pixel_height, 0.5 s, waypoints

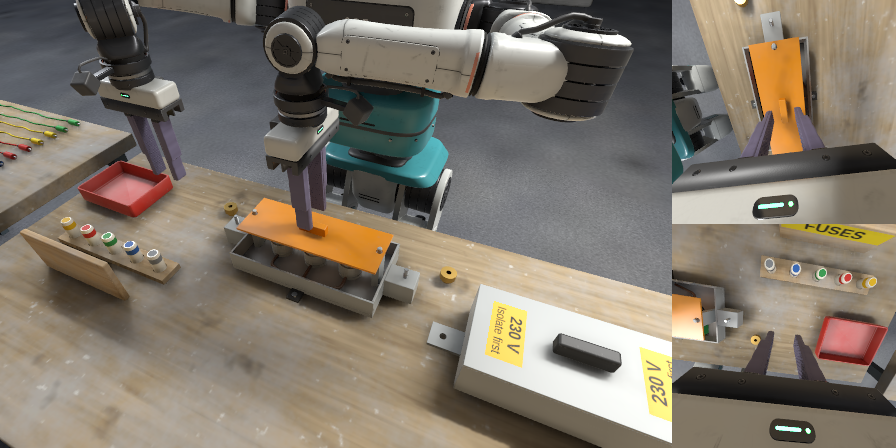R -321 392 577, 0 100 0, -91 0 40, 37. L -48 395 453, 0 100 0, -41 0 -91, 40. Base. Camera 521, -1 68 73, 100 2 0

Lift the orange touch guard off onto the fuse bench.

R167168130 L312223098 B500500500
